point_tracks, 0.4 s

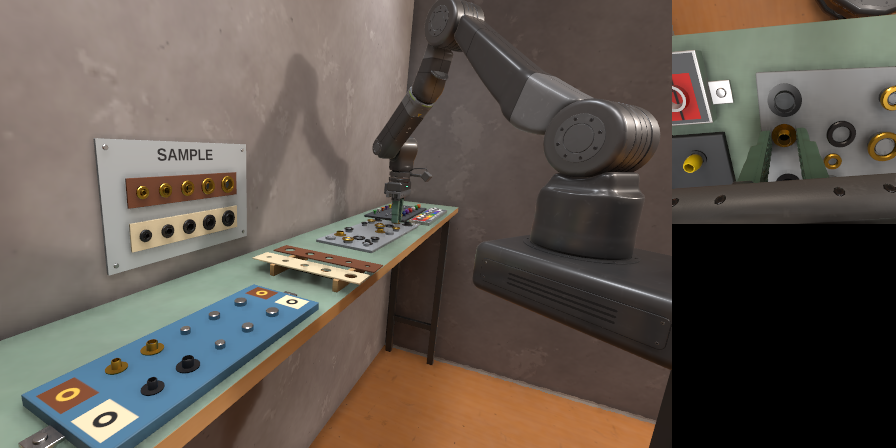R 198 -18 1141, -5 97 22, -46 17 -87, 26. Base. Camera 244, 5 -98 -22
0: (398.8, 180.7, 1.115)
1: (397.8, 216.4, 1.161)
2: (393.4, 218.6, 1.122)
base: (0.000, 0.000, 0.000)

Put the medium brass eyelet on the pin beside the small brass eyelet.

0: (398.9, 180.5, 1.115)
1: (396.6, 216.8, 1.150)
2: (394.7, 217.8, 1.133)
